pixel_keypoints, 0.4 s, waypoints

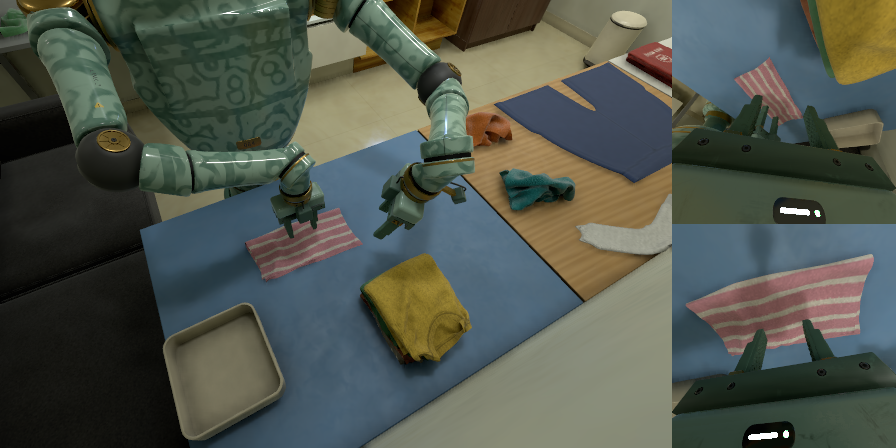R -84 10 813, 1 60 80, 90 -36 26, 51. L 97 -8 682, -36 45 82, -24 80 -55, 59. Base. Camera 746, 2 -56 -83

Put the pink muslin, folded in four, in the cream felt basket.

R461478553
